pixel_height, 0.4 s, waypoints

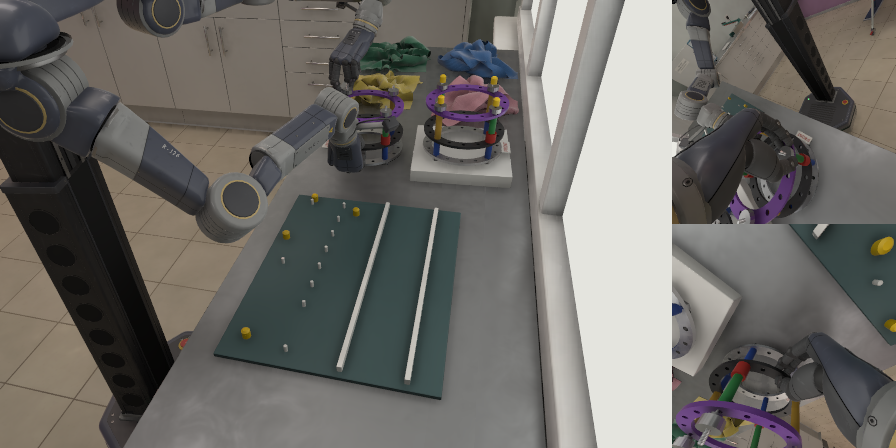R 28 588 1034, 19 31 93, -6 95 -30, 0, tips 15 39 123, 23 54 125, 6 53 126, -10 43 56, -22 42 51. L 1 504 1187, 0 100 -1, 70 0 72, 17, tips 18 -29 124, 24 -59 125, 6 -63 125, -10 -42 58, -22 -41 53. Base. Camera 641, -3 62 79, 100 4 0

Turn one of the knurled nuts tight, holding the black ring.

R358147052500500500500t501525489i499491496m498475481r500499500l500500500 L345087137501515500485t495494499i500500500m500502499r500500500l500500500 B500500500
